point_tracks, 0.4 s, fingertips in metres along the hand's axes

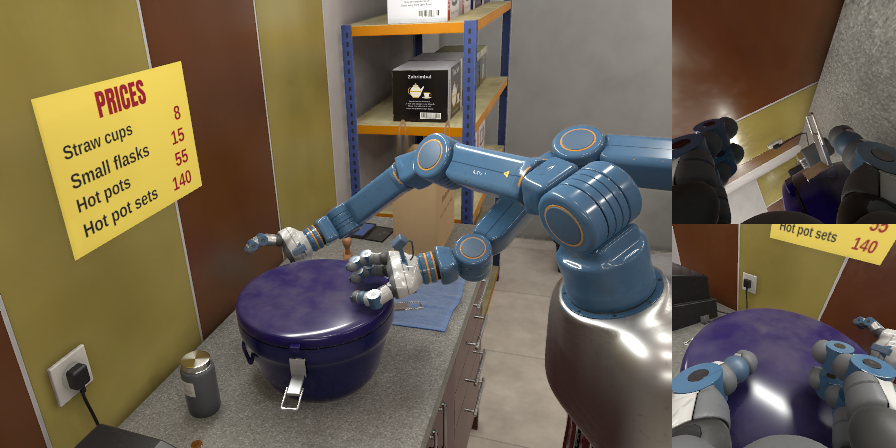R 47 113 1113, -97 23 9, -5 -56 83, 49, tips 0 -37 116, 15 35 117, -15 35 117. L -165 98 1348, -86 49 -17, 46 87 18, 84, tips 0 54 116, 15 -52 118, -15 -52 118. Camera 757, -7 -92 -39
0: (421.1, 268.3, 1.102)
1: (361.0, 293.9, 1.085)
2: (357.9, 270.8, 1.142)
3 thumb: (0.000, -0.037, 0.116)
4 index: (0.015, 0.035, 0.117)
5 middle: (-0.015, 0.035, 0.117)
10: (308.4, 239.8, 1.368)
11: (274.3, 284.5, 1.357)
12: (252.7, 246.0, 1.338)
13 thumb: (0.000, 0.054, 0.116)
14 index: (0.015, -0.052, 0.118)
15 middle: (-0.015, -0.052, 0.118)

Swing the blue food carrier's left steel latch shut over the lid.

0: (419.7, 277.2, 1.107)
1: (359.6, 302.2, 1.088)
2: (356.6, 278.8, 1.146)
10: (298.7, 253.2, 1.380)
11: (260.0, 293.8, 1.359)
12: (243.2, 252.8, 1.344)
14 index: (0.015, -0.053, 0.118)
15 middle: (-0.015, -0.053, 0.118)
